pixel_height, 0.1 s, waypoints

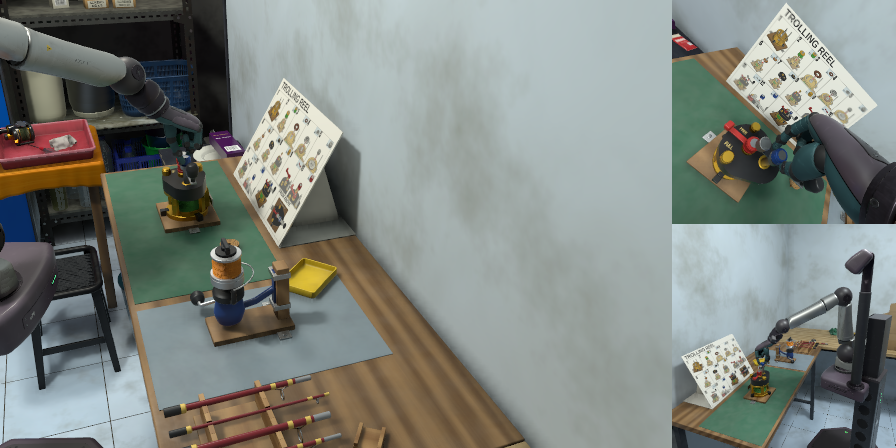R -330 618 1433, 0 100 0, 85 0 52, 2, tips 3 35 124, 28 58 126, 6 45 69, -10 42 62, -21 40 56. Base. Camera 794, 1 48 88, 100 -3 0

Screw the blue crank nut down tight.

R184156176500500500498t513508498i491491496m500500499r500500500l500500500 B500500500
